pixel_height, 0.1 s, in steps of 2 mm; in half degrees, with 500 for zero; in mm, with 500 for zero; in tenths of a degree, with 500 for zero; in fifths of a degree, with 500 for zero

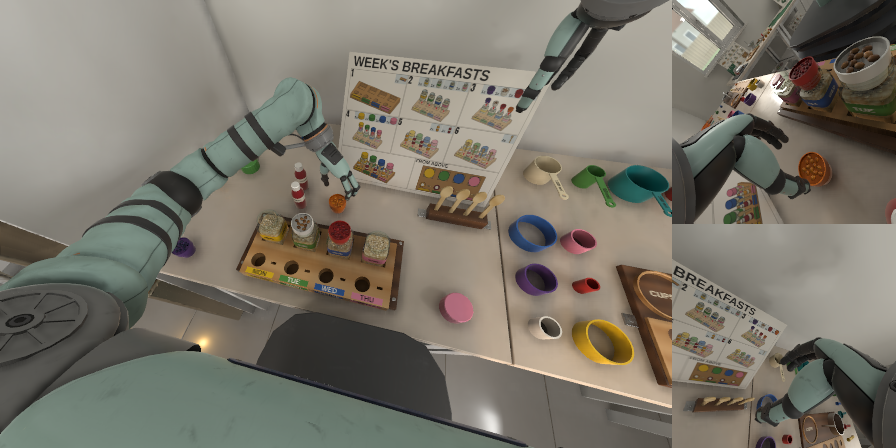R 258 179 294, 0 100 0, 75 0 66, 63, tips 12 1 105, 18 77 106, 3 77 105. L -12 438 341, 0 100 0, -80 0 59, 54, tips 12 -6 105, 18 -72 106, 3 -73 105. Base. Head 13 52. Camera 1324, -3 87 48, 100 4 0

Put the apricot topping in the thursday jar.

R539088573500500500499t500499500m500500500 L336192435500500500504t500502500i500498500m500498501 B500500500
